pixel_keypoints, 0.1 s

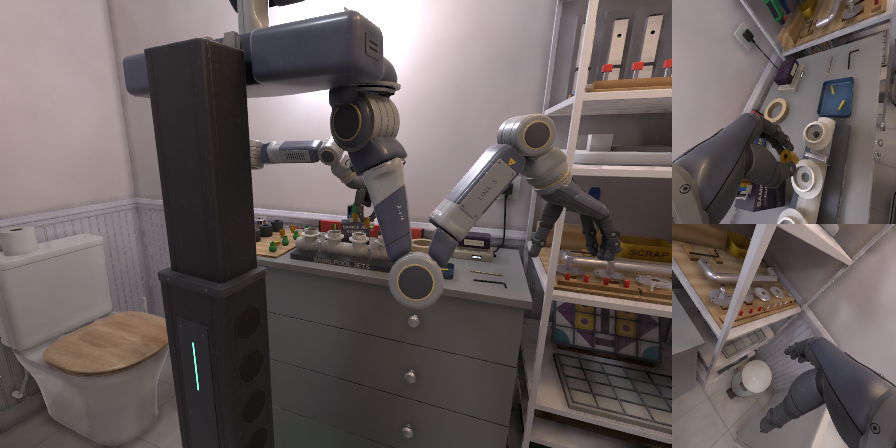R 426 50 633, 0 97 24, 100 0 2, 96, tips 15 -12 123, 21 106 124, 4 106 125, -13 107 122, -28 104 102. L 99 -21 1080, 1 97 24, -93 9 -36, 14, tips 15 -31 124, 24 -59 125, 7 -61 125, -10 -42 56, -22 -42 51. Base. Camera 388, -1 -97 -24

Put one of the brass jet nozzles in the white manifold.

R738443500 L544435481540493484546492478t501490497i499506498m500505498r500500500l501500500 B500500500
